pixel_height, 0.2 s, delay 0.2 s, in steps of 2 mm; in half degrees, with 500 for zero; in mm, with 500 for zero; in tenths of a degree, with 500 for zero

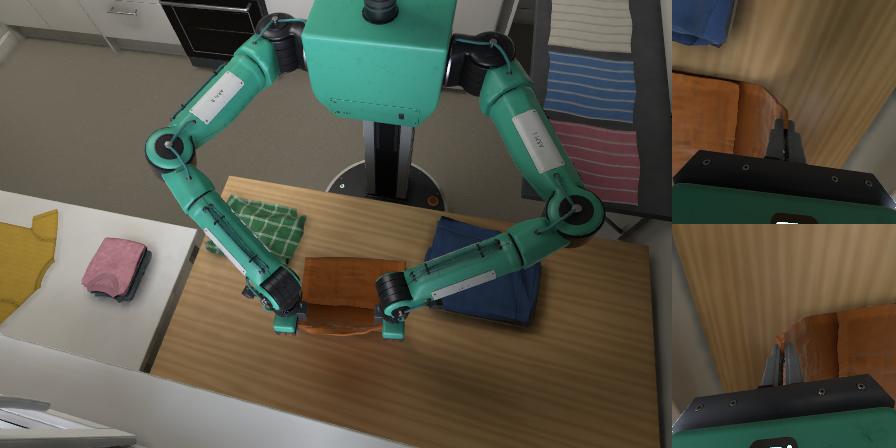R -208 1077 239, -2 98 -17, 9 17 98, 4. L 40 1075 222, 0 99 -15, -9 -15 -98, 3. Base. Camera 1984, -9 90 43, 100 9 0

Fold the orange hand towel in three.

R296305461493498500496 L394309461488500501497 B500500500
